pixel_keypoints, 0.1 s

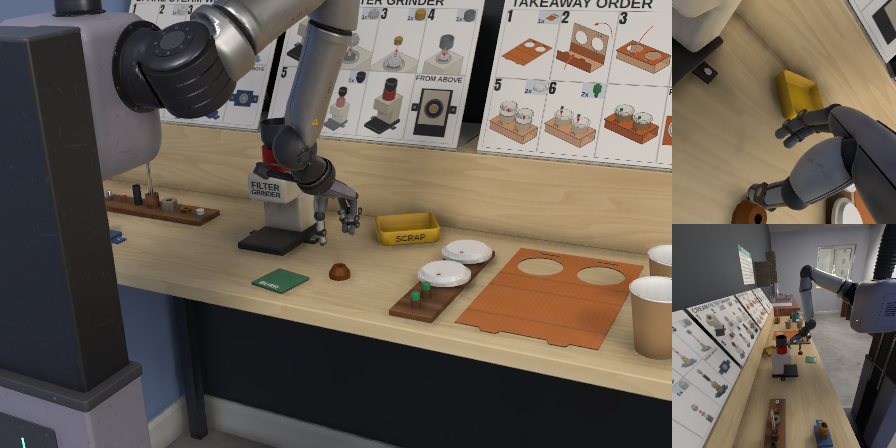R 0 15 1514, 5 94 35, 67 -29 68, 51, tips 12 8 105, 20 71 105, 5 71 105, -8 34 56. Base. Camera 603, -5 -94 -35

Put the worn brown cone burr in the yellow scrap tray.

R498424472484534476518518470t500500500i500499500m500500500r500500500 B500500500
